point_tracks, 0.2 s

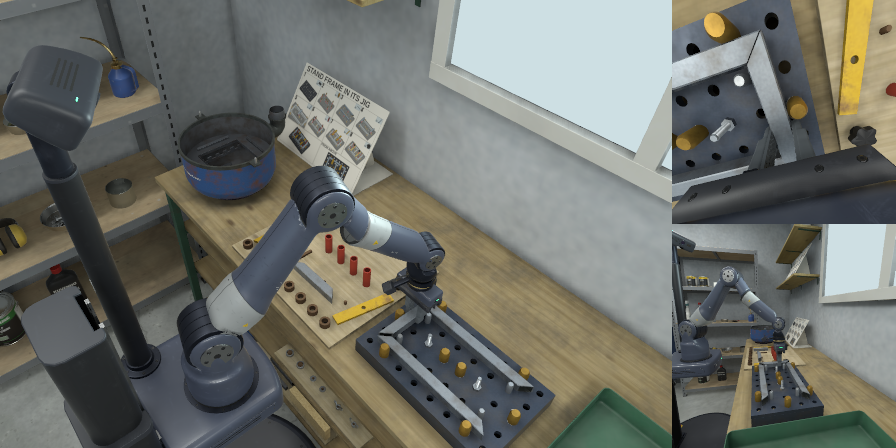R 196 224 1367, -1 73 68, -63 -53 56, 24. Base. Camera 1169, 1 -73 -68
0: (419.0, 281.0, 1.285)
1: (420.0, 318.2, 1.354)
2: (407.3, 307.1, 1.379)
base: (0.000, 0.000, 0.000)

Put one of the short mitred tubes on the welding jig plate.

0: (418.8, 283.1, 1.291)
1: (416.3, 317.0, 1.368)
2: (410.6, 312.0, 1.379)
